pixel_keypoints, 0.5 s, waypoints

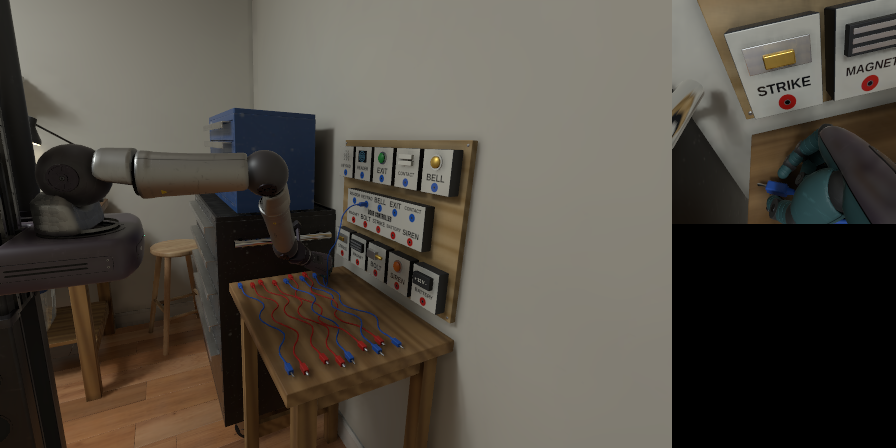R -54 165 1218, -6 51 86, 100 3 5, 10, tips 15 29 124, 15 65 125, 7 43 74, -10 40 66, -21 40 59. Base. Camera 456, 4 -97 -23

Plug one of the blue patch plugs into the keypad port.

R485548502481568502487569501t500504500i500496500m500500500r500500500l500500500 B500500500
